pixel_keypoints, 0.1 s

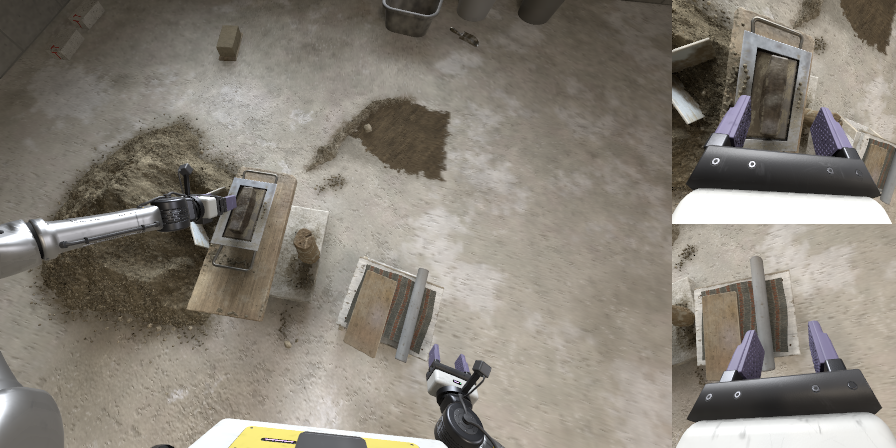R 284 342 660, 26 -37 89, 94 33 -13, 56. L -349 -69 776, 25 -26 93, 97 8 -24, 75. Base. Head 5 69. Camera 1145, 0 -36 -93

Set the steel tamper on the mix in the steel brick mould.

R616767500595689500624706500 L353478499
